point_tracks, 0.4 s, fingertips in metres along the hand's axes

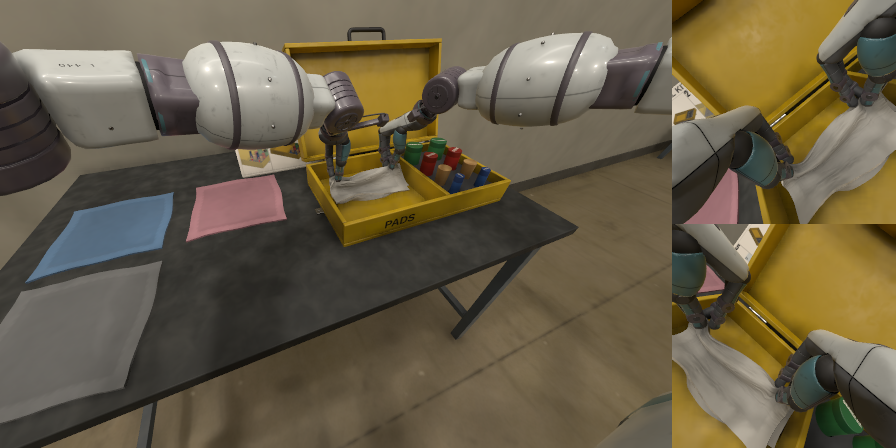R 173 -200 744, 1 75 67, -58 -54 61, 0, tips 21 47 154, 30 66 156, 5 65 155. L 3 -151 686, 1 74 68, 20 66 -72, 0, tips 22 -47 154, 31 -66 156, 6 -66 151. Base. Head -22 42. Camera 432, 0 -74 -67
0: (394.6, 123.0, 0.664)
1: (390.7, 162.6, 0.738)
2: (386.3, 160.3, 0.750)
3 thumb: (0.021, 0.047, 0.154)
4 index: (0.030, 0.066, 0.156)
5 middle: (0.005, 0.065, 0.155)
10: (336.0, 132.0, 0.605)
11: (336.8, 174.1, 0.679)
12: (335.5, 170.7, 0.694)
13 thumb: (0.022, -0.047, 0.154)
14 index: (0.031, -0.066, 0.156)
15 middle: (0.006, -0.066, 0.151)
base: (0.000, 0.000, 0.000)
head: (-0.384, 0.734)

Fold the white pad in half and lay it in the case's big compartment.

0: (405.8, 107.8, 0.603)
1: (400.5, 152.6, 0.677)
2: (395.4, 150.2, 0.689)
3 thumb: (0.026, 0.085, 0.136)
4 index: (0.028, 0.041, 0.144)
5 middle: (0.007, 0.053, 0.148)
10: (342.7, 116.7, 0.545)
11: (342.8, 164.7, 0.618)
12: (341.2, 161.3, 0.633)
13 thumb: (0.026, -0.083, 0.137)
14 index: (0.028, -0.038, 0.143)
15 middle: (0.007, -0.063, 0.150)
head: (-0.382, 0.734)
